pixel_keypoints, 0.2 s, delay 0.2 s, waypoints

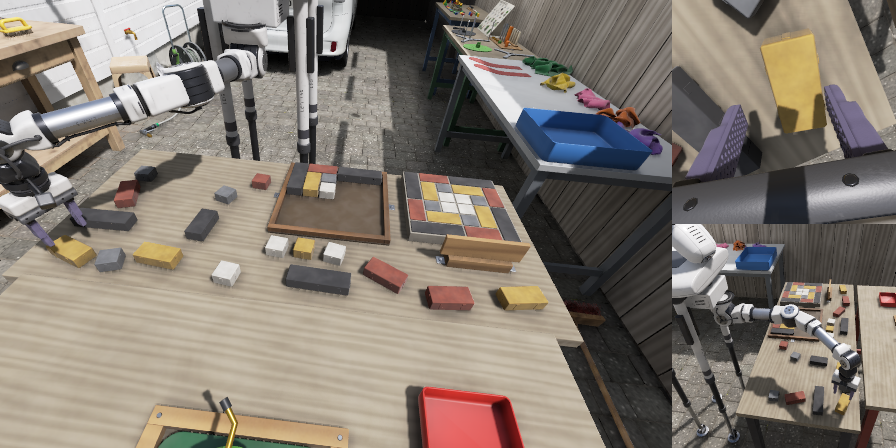R -618 14 708, -7 72 69, -41 61 -68, 63. Base. Camera 1405, 6 -73 -68

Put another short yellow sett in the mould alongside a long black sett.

R192450499243494502204531495 B499500500
